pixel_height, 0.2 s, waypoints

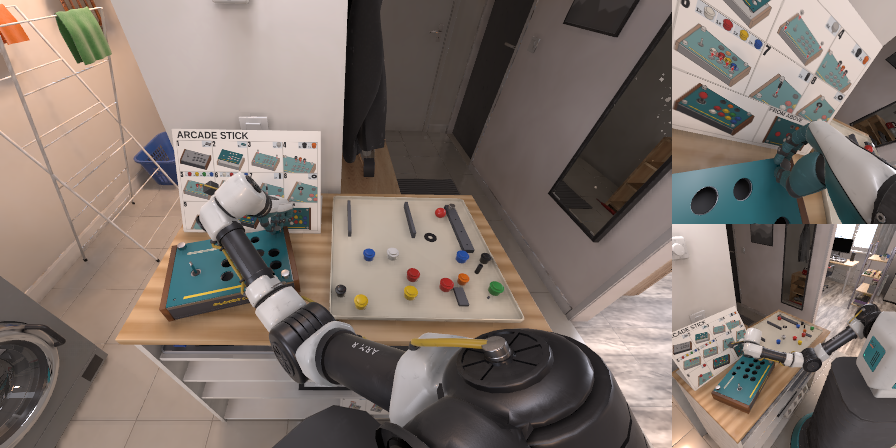R -162 536 548, -1 100 0, 37 0 93, 7, tips 14 37 123, 23 52 123, 7 66 126, -10 42 56, -22 42 51. Base. Head -38 42. Camera 611, 1 69 73, 100 -2 0

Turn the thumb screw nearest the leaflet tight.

R275227075499504499493t508526489i499496498m498476489r500500500l500500500 B500500500
